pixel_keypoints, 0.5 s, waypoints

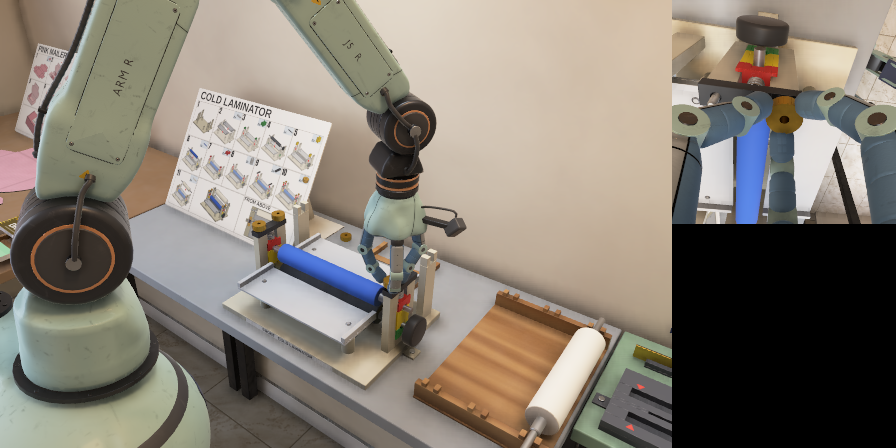R 86 83 848, 1 87 49, -87 25 -43, 19, tips 0 -17 147, 15 8 146, -16 8 146. Base. Camera 644, 0 -87 -49

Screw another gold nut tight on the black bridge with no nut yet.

R558476498562569508545589490t500495500i504503500m496502500 B500500500
